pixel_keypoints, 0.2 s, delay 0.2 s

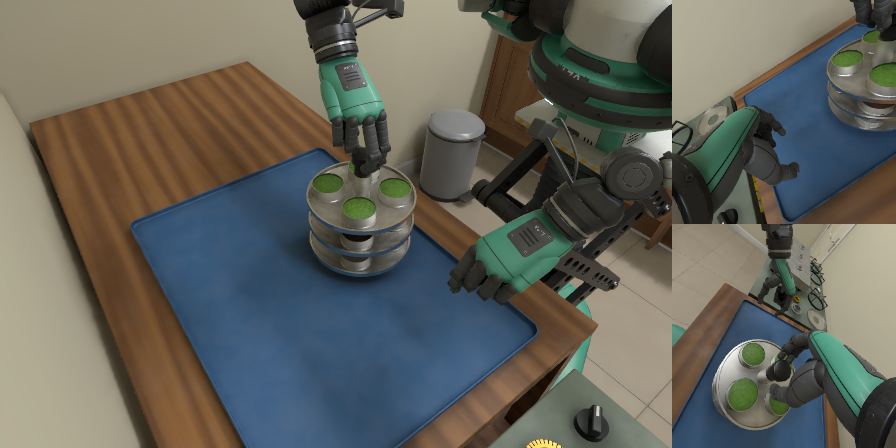R 39 -105 662, 1 71 70, 40 64 -65, 41, tips 15 19 124, 24 74 125, 6 75 125, -10 40 61, -21 39 56. L 192 73 607, -10 54 84, 89 -33 31, 31, tips 15 -15 124, 15 -79 125, 6 -43 74, -9 -40 66, -21 -39 60. Camera 1410, -1 -72 -69

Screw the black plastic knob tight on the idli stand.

R528281499511389478539400518t500511501i500489501m500489501r500500505l500500503 L676511500654568501622590499t500500500i500500500m500500500r500500500l500500500
